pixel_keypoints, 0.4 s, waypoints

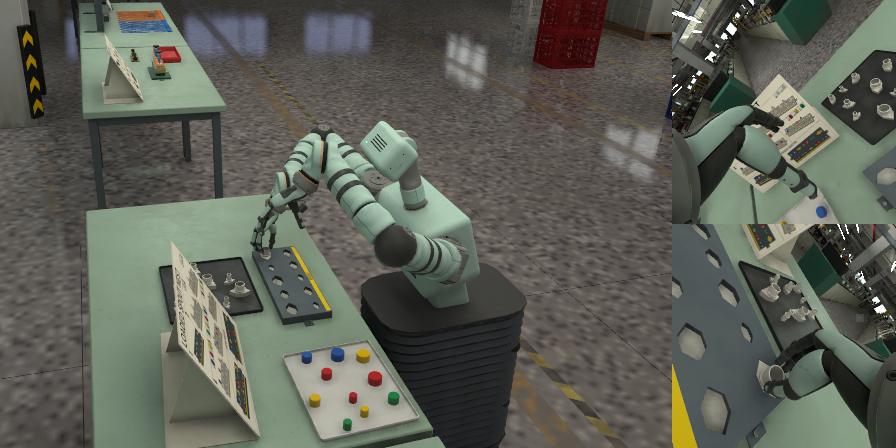R -215 71 2100, -2 89 45, -71 30 -64, 24, tips 13 19 105, 18 55 106, 3 55 106. L -131 8 1668, -4 90 44, 95 -11 31, 81, tips 13 10 103, 18 -89 104, 3 -90 105. Base. Camera 1056, 4 -89 -44

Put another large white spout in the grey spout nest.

R412476473422525479404538469t500487499i500516499m500516499 L445435500 B500500500
